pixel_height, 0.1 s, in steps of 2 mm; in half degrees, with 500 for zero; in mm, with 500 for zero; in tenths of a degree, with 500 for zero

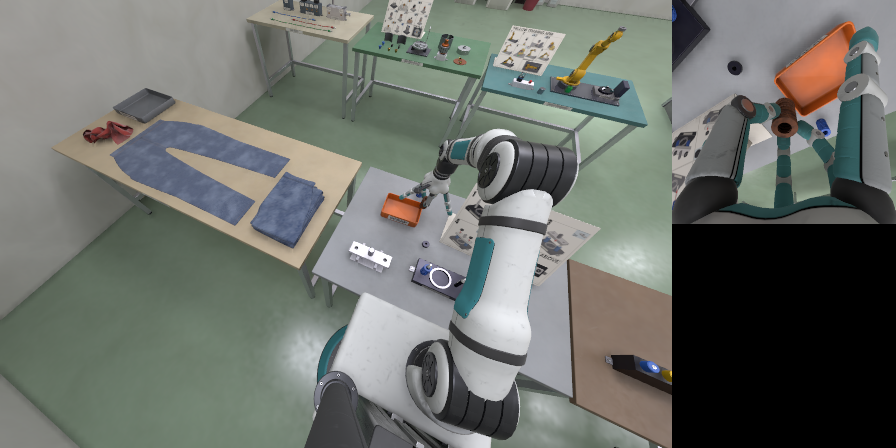R 379 751 565, 0 100 -1, 41 1 91, 27, tips 0 -21 146, 100 -33 140, 13 18 146, -13 17 146, -98 -32 141. Base. Camera 1790, 0 86 51, 100 0 0

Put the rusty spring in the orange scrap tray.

R419196508501499501485t500510495i500500500m494493496r507491495l498499499
